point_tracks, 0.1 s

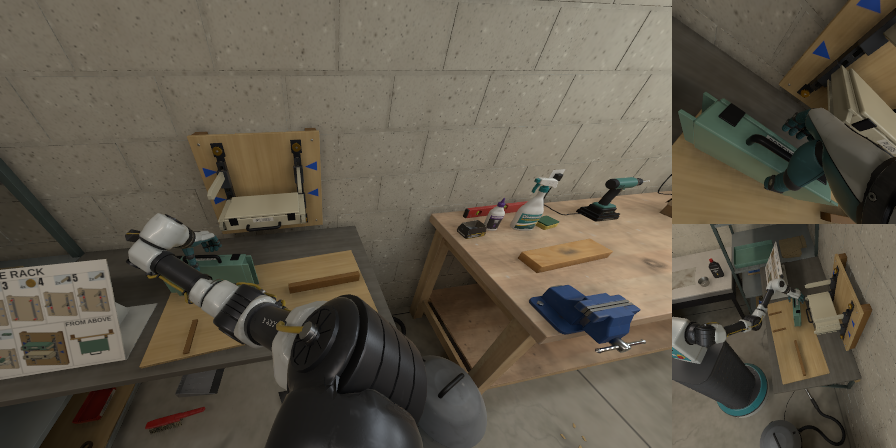R -448 115 754, 0 81 58, -7 -58 81, 78, tips 15 0 125, 21 93 126, 4 94 125, -12 94 122, -28 94 107. Base. Head -78 35. Camera 707, 0 -81 -58
0: (188.4, 228.6, 0.684)
1: (195.5, 268.0, 0.714)
2: (207.6, 247.3, 0.794)
3: (0.015, 0.000, 0.125)
4: (0.021, 0.093, 0.126)
5: (0.004, 0.094, 0.125)
6: (-0.012, 0.094, 0.122)
7: (-0.028, 0.094, 0.107)
base: (0.000, 0.000, 0.000)
head: (-1.365, 0.620)

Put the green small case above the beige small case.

0: (190.5, 233.0, 0.695)
1: (197.7, 270.7, 0.728)
2: (209.0, 251.5, 0.802)
3: (0.015, 0.007, 0.126)
4: (0.021, 0.088, 0.126)
5: (0.004, 0.091, 0.125)
6: (-0.012, 0.093, 0.122)
7: (-0.028, 0.094, 0.108)
